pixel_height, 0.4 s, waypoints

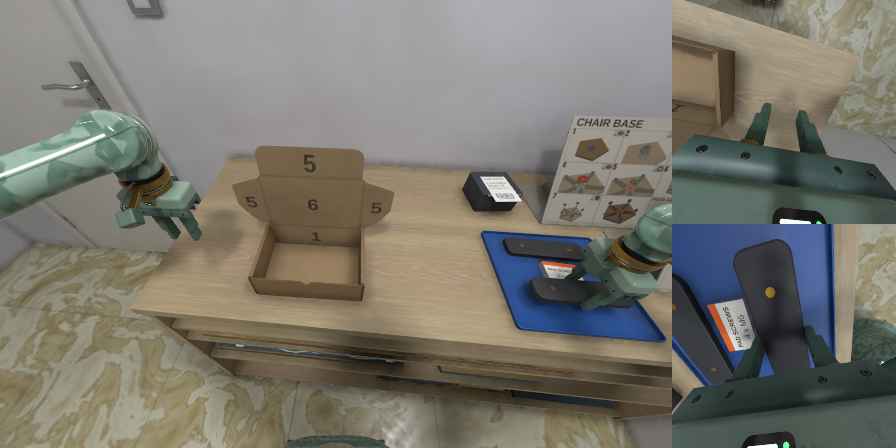R 542 510 262, 1 100 0, -9 0 -100, 55. L -312 397 333, 0 100 1, -100 0 7, 36. Base. Head 0 48. Camera 565, 0 74 67, 100 0 0

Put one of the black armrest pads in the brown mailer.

R586285074500498500490 L184232168 B500500500
